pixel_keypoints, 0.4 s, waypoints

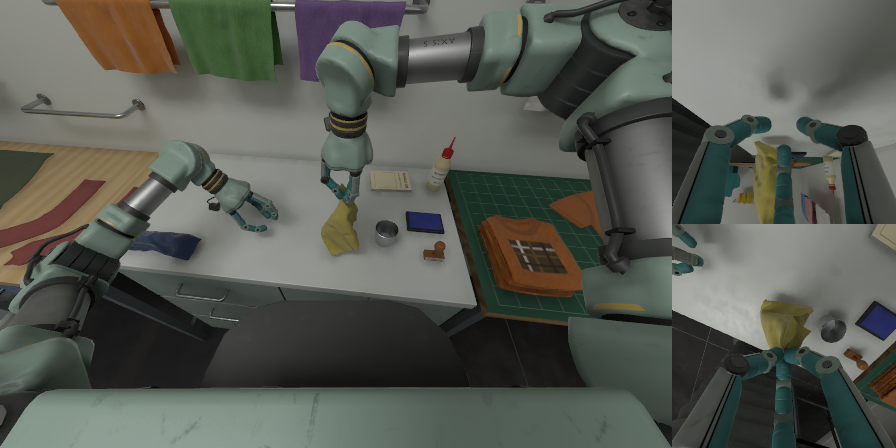R 20 -65 490, 0 62 79, 99 12 -9, 1, tips 0 -9 147, 6 5 147, -7 4 147. L -196 -14 643, 59 54 60, -34 -51 79, 34, tips 0 25 147, 22 -12 146, -22 -12 147. Base. Head 0 52. Camera 973, 0 -62 -79

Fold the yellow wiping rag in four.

R510381501501453501515455500t500516490i481488485m521488484 L395452500430484505432499494t500500500i500500500m499499500 B500500500
